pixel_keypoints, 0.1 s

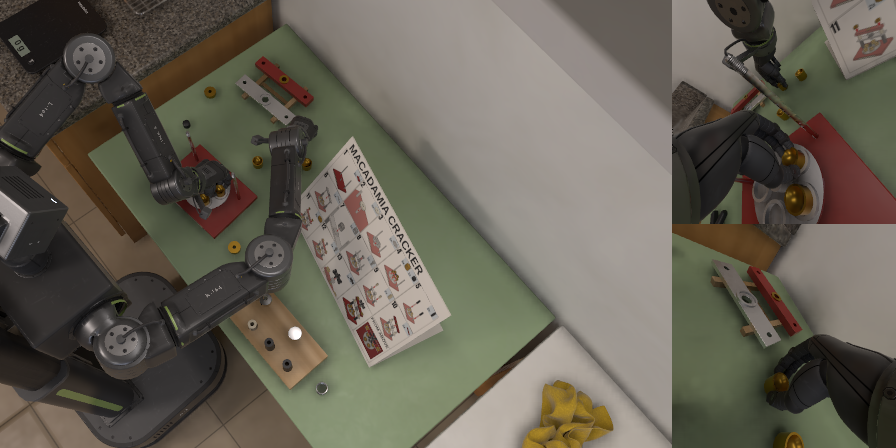R -95 -207 1685, -5 32 95, 32 -89 32, 22, tips 13 19 105, 20 53 106, 5 54 105, -8 34 55, -18 33 50. L -275 -84 1604, -4 32 95, -62 73 -28, 18, tips 13 -22 104, 20 -53 105, 5 -51 105, -8 -36 47, -18 -35 43. Base. Camera 1550, 4 -33 -94

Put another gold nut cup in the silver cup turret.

R460340500459381502463367499t501511498i500496499m500499500r500500500l500500499 L376415500380451501386441499t502485496i499507498m500507497r500501501l500500500 B500500500
